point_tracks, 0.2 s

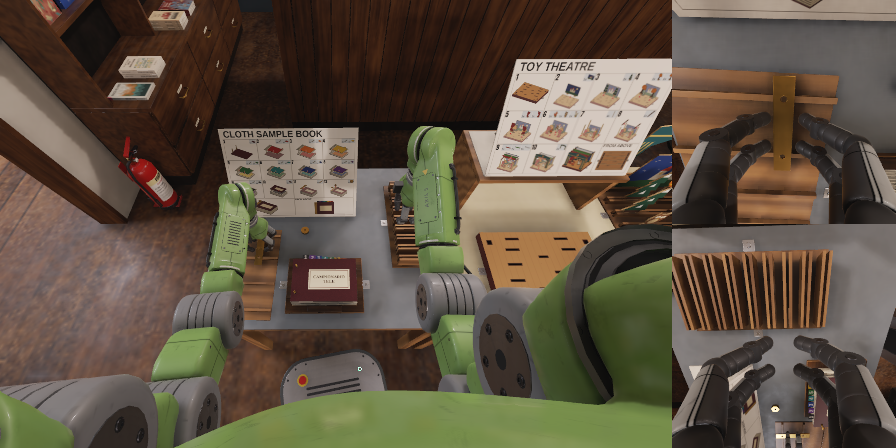R 194 -32 792, 0 50 87, 1 87 -50, 22, tips 19 -19 146, 18 19 146, -18 19 146, -18 -19 146. L -247 65 909, 0 50 87, 100 0 1, 29, tips 18 23 146, 18 -22 146, -18 -22 147, -18 22 146. Base. Head -10 60. Camera 1649, 0 -50 -87
0: (414.4, 185.7, 0.688)
1: (402.9, 205.6, 0.803)
2: (404.8, 218.2, 0.782)
3: (0.019, -0.019, 0.146)
4: (0.018, 0.019, 0.146)
5: (-0.018, 0.019, 0.146)
6: (-0.018, -0.019, 0.146)
10: (249.3, 224.7, 0.805)
11: (266.6, 243.0, 0.910)
12: (251.3, 243.0, 0.909)
13: (0.018, 0.023, 0.146)
14: (0.018, -0.022, 0.146)
15: (-0.018, -0.022, 0.147)
16: (-0.018, 0.022, 0.146)
base: (0.000, 0.000, 0.000)
head: (-0.175, 1.046)

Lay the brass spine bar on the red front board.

0: (414.5, 185.8, 0.688)
1: (403.0, 205.7, 0.802)
2: (404.9, 218.3, 0.781)
3: (0.019, -0.018, 0.147)
10: (249.8, 226.2, 0.812)
11: (266.9, 244.0, 0.916)
12: (251.7, 244.1, 0.916)
13: (0.018, 0.022, 0.146)
14: (0.018, -0.023, 0.147)
15: (-0.018, -0.023, 0.147)
16: (-0.018, 0.023, 0.146)
